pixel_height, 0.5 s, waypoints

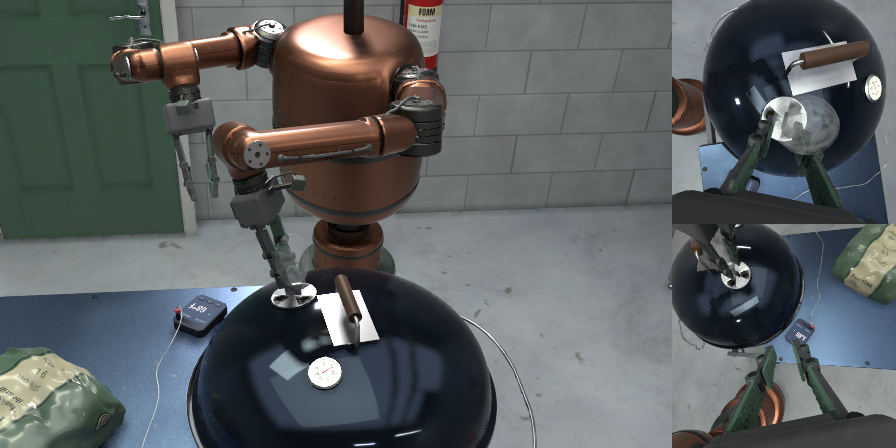R -258 853 1378, 19 87 -46, -93 0 -38, 30. L -76 904 1169, 32 94 -16, -28 -7 -96, 30. Camera 1126, 1 56 83, 100 -2 0

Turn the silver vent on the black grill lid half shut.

R202188273500500500500 L289282199500500500500
